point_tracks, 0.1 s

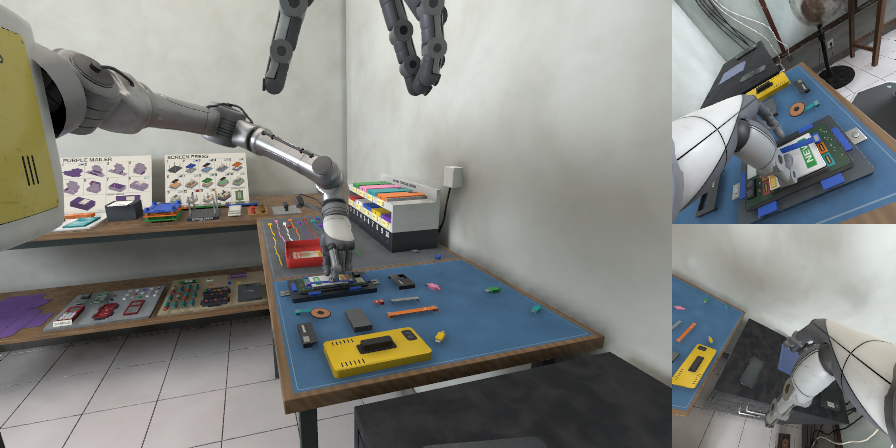R 9 -123 292, 1 97 25, 100 -2 4, 104, tips 9 -10 133, 25 112 135, 7 113 135, -11 113 131. L -15 126 811, -11 98 18, -29 -20 94, 16, tips 16 -28 122, 17 -73 124, 7 -47 80, -11 -43 71. Base. Camera 364, -2 -97 -25
0: (345.2, -93.1, 0.262)
1: (272.6, 77.7, 0.290)
2: (418.6, 76.4, 0.294)
3: (0.009, -0.010, 0.133)
4: (0.025, 0.112, 0.135)
5: (0.007, 0.113, 0.135)
6: (-0.011, 0.113, 0.131)
10: (334.2, 226.9, 0.789)
11: (326.7, 274.1, 0.828)
12: (330.8, 279.5, 0.794)
13: (0.016, -0.028, 0.122)
14: (0.017, -0.073, 0.124)
15: (0.007, -0.047, 0.080)
16: (-0.011, -0.043, 0.071)
base: (0.000, 0.000, 0.000)

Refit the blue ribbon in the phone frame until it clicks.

0: (345.0, -93.1, 0.262)
1: (272.7, 77.8, 0.290)
2: (418.6, 76.3, 0.294)
10: (333.7, 226.5, 0.791)
11: (325.8, 274.0, 0.827)
12: (331.7, 279.1, 0.795)
13: (0.016, -0.027, 0.122)
